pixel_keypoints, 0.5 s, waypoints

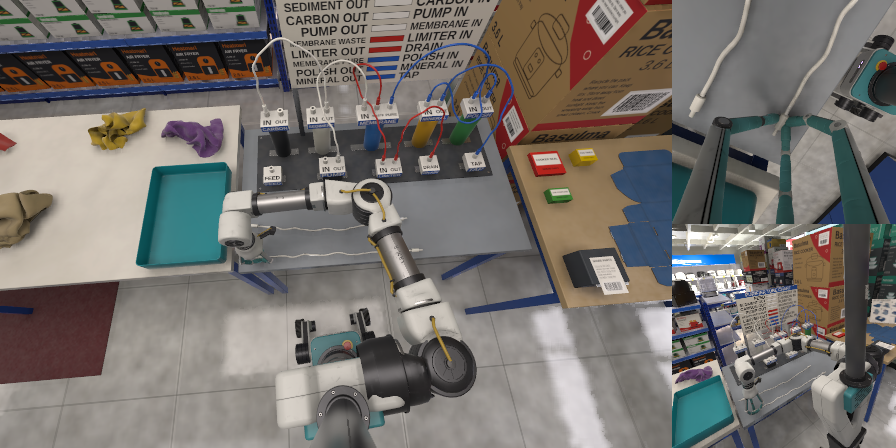R -262 121 989, -1 36 93, 4 93 -36, 7, tips 0 -14 199, 5 6 197, -4 6 197. Base. Camera 1738, 0 -36 -93

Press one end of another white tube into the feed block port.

R431535510426542503425557500t500520492i483487492m516487492 B500500500
